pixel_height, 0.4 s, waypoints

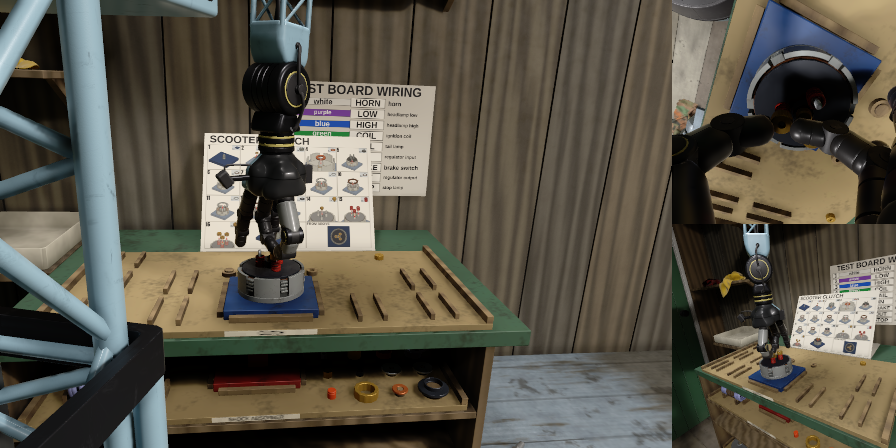R -93 294 820, 0 100 0, -49 0 87, 13, tips 0 -21 158, 30 100 174, 0 15 160, -30 99 175. Camera 405, 1 28 96, 100 -4 0

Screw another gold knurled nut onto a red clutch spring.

R276252111500612500487t500506498i500497501m500494497r500496501
